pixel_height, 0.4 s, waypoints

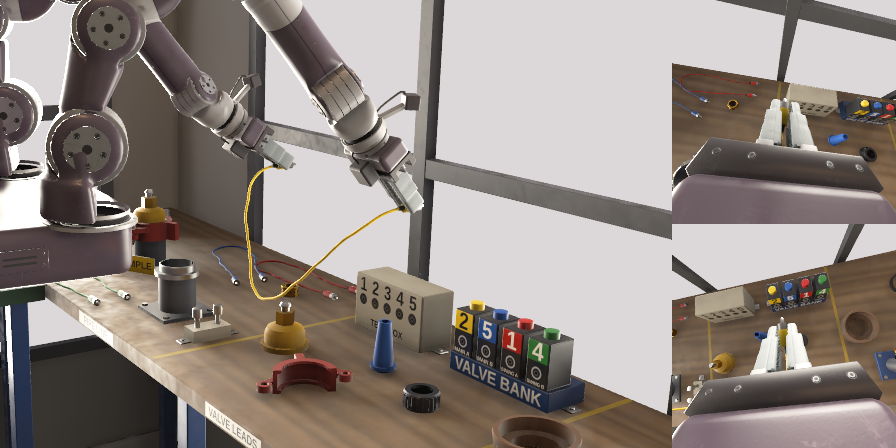R 122 297 1450, 52 76 38, 58 0 -81, 13. L -91 292 1768, 67 57 48, 57 1 -82, 13. Base. Camera 631, 1 23 97, 100 -3 0

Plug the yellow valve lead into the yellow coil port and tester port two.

R407199335500499500487 L281158340500500500487 B500500500
